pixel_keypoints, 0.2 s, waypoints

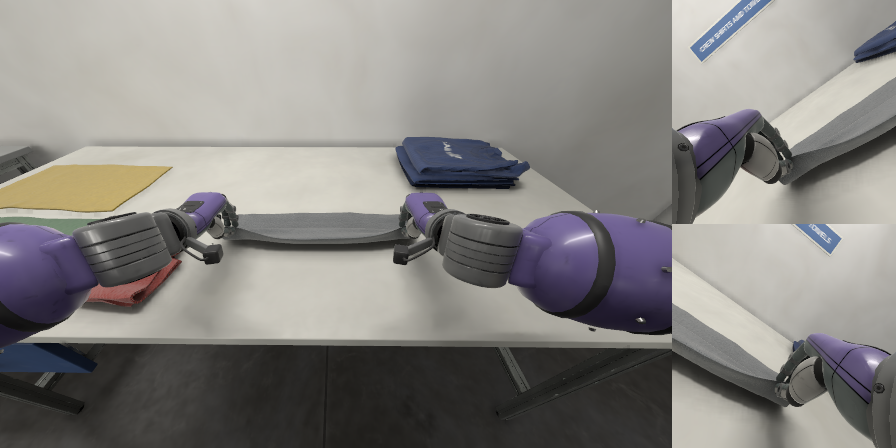R 150 9 478, 0 39 92, 0 -92 39, 2, tips 17 42 123, 21 59 126, 4 58 126, -12 53 122. L -225 9 478, 0 40 92, 0 92 -40, 2, tips 16 -42 122, 21 -58 125, 4 -59 125, -13 -54 122. Base. Head 0 40. Camera 1169, 0 -76 -64

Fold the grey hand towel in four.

R590483484569522494569512488t500511496i500489496m500495497r500500500 L361482485393522495394512489t501490496i500508497m500504498r500499500 B500500500 E500500
